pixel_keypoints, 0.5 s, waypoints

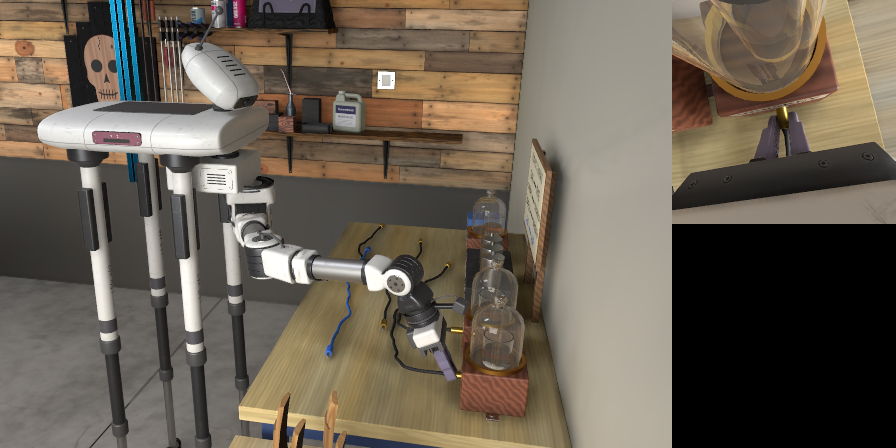R 229 295 1258, 44 88 19, -21 31 -93, 14. Base. Camera 728, 1 -95 -32

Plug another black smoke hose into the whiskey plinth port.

R588642500614708506613727495 B499500499
